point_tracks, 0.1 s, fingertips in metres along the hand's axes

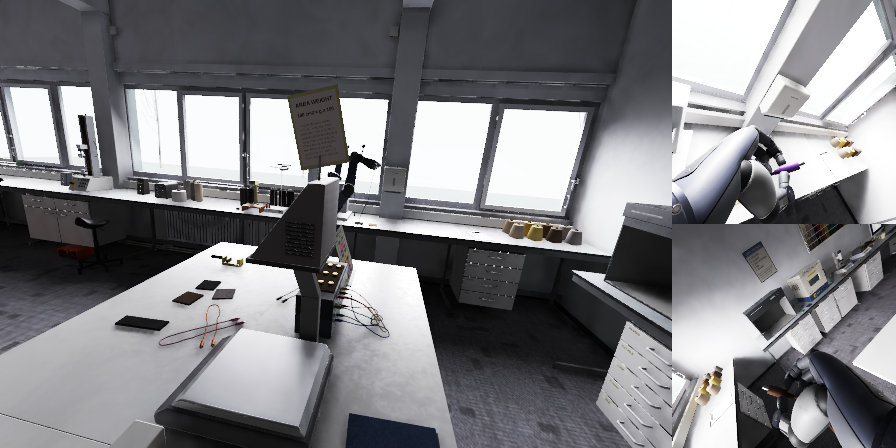R 354 -474 2303, 73 29 62, 53 34 -78, 2, tips 17 34 106, 19 57 108, 6 44 64, -10 43 56, -22 42 51. L 255 -651 2966, 83 51 -22, -31 11 -94, 1, tips 17 -35 106, 19 -57 108, 6 -45 62, -10 -43 56, -22 -42 51. Base. Camera 761, 7 -97 -25
0: (368.5, 159.2, 2.229)
1: (377.3, 165.2, 2.312)
2: (379.0, 165.7, 2.295)
3 thumb: (0.017, 0.034, 0.106)
4 index: (0.019, 0.057, 0.108)
5 middle: (0.006, 0.044, 0.064)
6 ring: (-0.010, 0.043, 0.056)
7 little: (-0.022, 0.042, 0.051)
10: (349.5, 156.4, 2.992)
11: (358.8, 161.4, 2.956)
12: (359.3, 161.6, 2.976)
13 thumb: (0.017, -0.035, 0.106)
14 index: (0.019, -0.057, 0.108)
15 middle: (0.006, -0.045, 0.062)
16 ring: (-0.010, -0.043, 0.056)
17 little: (-0.022, -0.042, 0.051)
base: (0.000, 0.000, 0.000)

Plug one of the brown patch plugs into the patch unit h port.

0: (368.7, 159.4, 2.227)
1: (377.5, 165.4, 2.309)
2: (379.1, 165.8, 2.294)
3 thumb: (0.018, 0.037, 0.105)
4 index: (0.019, 0.052, 0.106)
7 little: (-0.021, 0.042, 0.052)
10: (349.7, 156.4, 2.990)
11: (359.1, 161.5, 2.955)
12: (359.5, 161.6, 2.974)
13 thumb: (0.017, -0.043, 0.101)
14 index: (0.020, -0.049, 0.103)
16 ring: (-0.011, -0.044, 0.055)
17 little: (-0.021, -0.041, 0.051)
base: (0.053, -0.002, -0.071)
